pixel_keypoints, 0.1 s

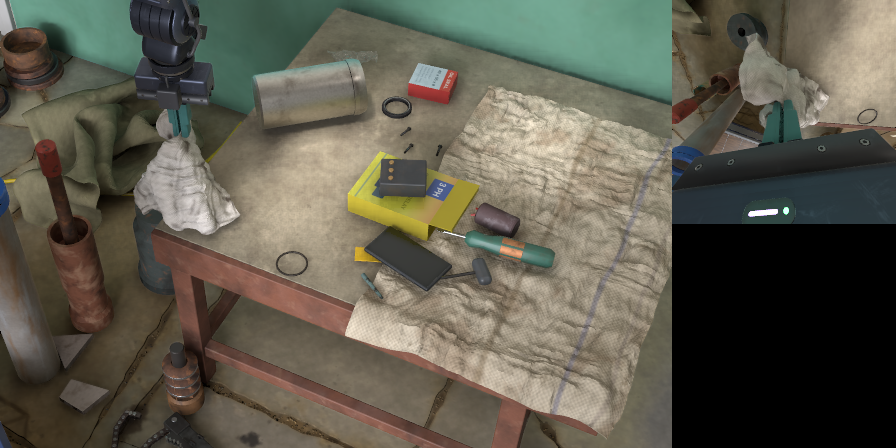R -246 -154 1649, 0 67 74, 99 10 -9, 2. Camera 1246, 0 -68 -74

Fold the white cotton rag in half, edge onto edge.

R341232481344321482355324482
